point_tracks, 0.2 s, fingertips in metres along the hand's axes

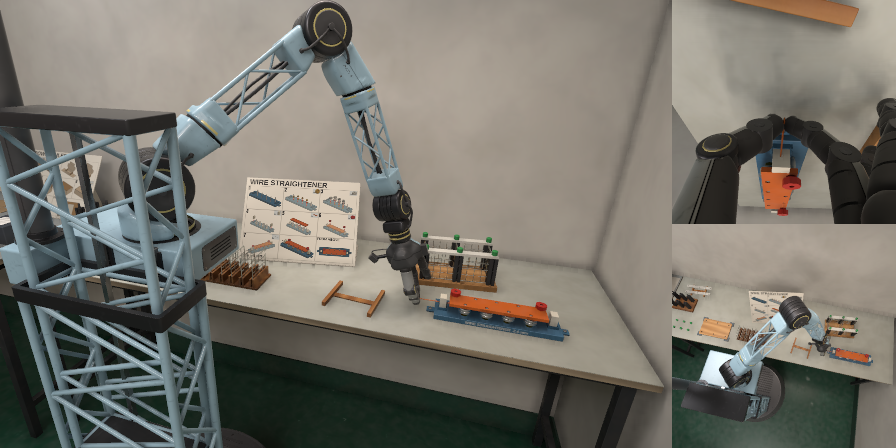R 230 205 1176, 28 92 27, 27 -35 90, 0, tips 0 -12 176, 30 107 170, 0 10 178, -30 110 169. Base. Camera 653, 2 -93 -36
0: (404.6, 256.8, 1.144)
1: (414.1, 295.7, 1.167)
2: (414.7, 292.2, 1.185)
3 thumb: (0.000, -0.012, 0.176)
4 index: (0.030, 0.107, 0.170)
5 middle: (0.000, 0.010, 0.178)
6 ring: (-0.030, 0.110, 0.169)
base: (0.000, 0.000, 0.000)

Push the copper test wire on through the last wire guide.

0: (404.0, 256.7, 1.144)
1: (413.4, 295.6, 1.168)
2: (414.1, 292.1, 1.186)
3 thumb: (0.000, -0.009, 0.174)
5 middle: (0.000, 0.004, 0.176)
6 ring: (-0.030, 0.115, 0.165)
